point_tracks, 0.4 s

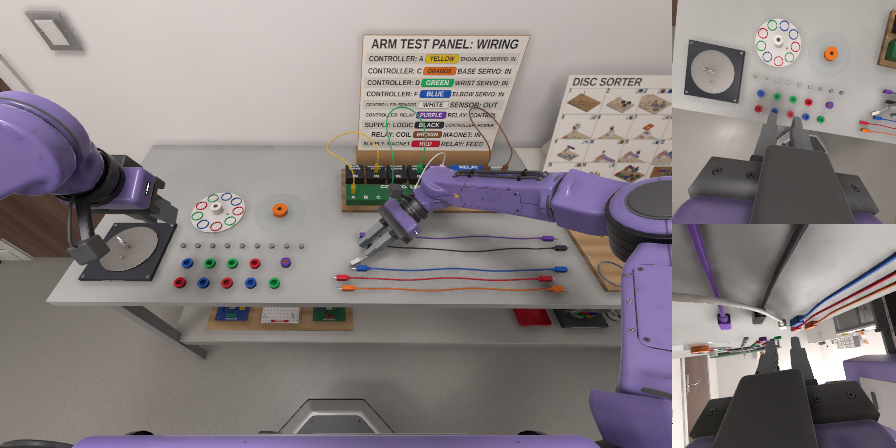R 74 55 651, -73 65 20, 46 70 -55, 21. L -291 -16 457, 0 28 96, 100 1 0, 21. Head 0 52. Camera 594, 0 -62 -78
0: (406.2, 212.9, 0.627)
1: (361.7, 239.9, 0.662)
2: (370.8, 252.7, 0.640)
10: (100.7, 183.1, 0.342)
11: (172.0, 213.6, 0.457)
12: (147.2, 213.5, 0.457)
head: (-0.001, 0.902)

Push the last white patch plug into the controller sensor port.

0: (397.4, 223.5, 0.642)
1: (354.4, 249.3, 0.678)
2: (363.0, 262.1, 0.656)
10: (100.6, 183.1, 0.342)
11: (171.9, 213.6, 0.457)
12: (147.1, 213.5, 0.457)
